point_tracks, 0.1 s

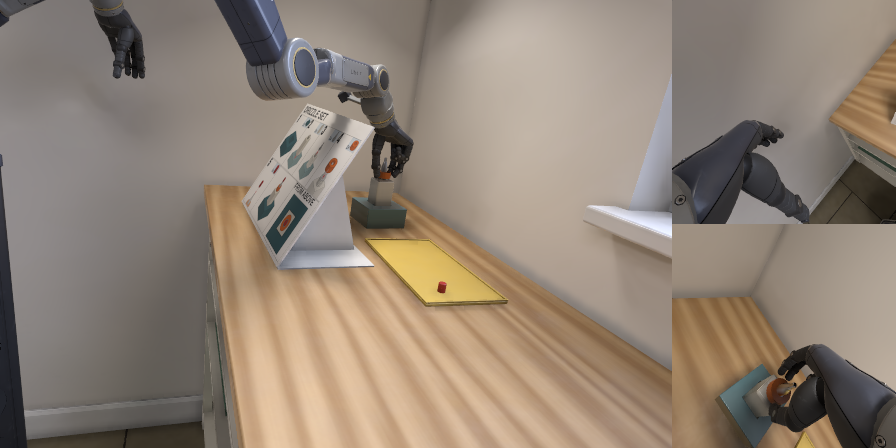R 121 -128 1160, -11 95 30, 72 -13 68, 42, tips 14 18 124, 24 75 125, 6 75 125, -10 41 61, -22 40 56. L -467 -340 1062, -11 95 30, -1 30 -95, 96, tips 15 12 123, 21 -106 124, 4 -106 125, -13 -107 122, -28 -104 102. Base. Camera 1184, 12 -95 -30
0: (391.5, 121.6, 1.125)
1: (375.7, 171.6, 1.139)
2: (392.3, 170.3, 1.182)
3: (0.014, 0.018, 0.124)
4: (0.024, 0.075, 0.125)
5: (0.006, 0.075, 0.125)
6: (-0.010, 0.041, 0.061)
7: (-0.022, 0.040, 0.056)
10: (126.8, 14.4, 1.026)
11: (116.1, 71.7, 1.007)
12: (138.3, 72.1, 1.117)
13: (0.015, 0.012, 0.123)
14: (0.021, -0.106, 0.124)
15: (0.004, -0.106, 0.125)
16: (-0.013, -0.107, 0.122)
17: (-0.028, -0.104, 0.102)
base: (0.000, 0.000, 0.000)

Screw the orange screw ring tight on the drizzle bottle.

0: (391.7, 121.9, 1.124)
1: (380.3, 172.6, 1.137)
2: (388.1, 169.8, 1.184)
3: (0.015, 0.023, 0.124)
4: (0.024, 0.071, 0.125)
5: (0.006, 0.071, 0.125)
6: (-0.010, 0.040, 0.066)
7: (-0.021, 0.039, 0.060)
10: (127.0, 14.4, 1.026)
11: (116.3, 71.7, 1.007)
12: (138.5, 72.1, 1.117)
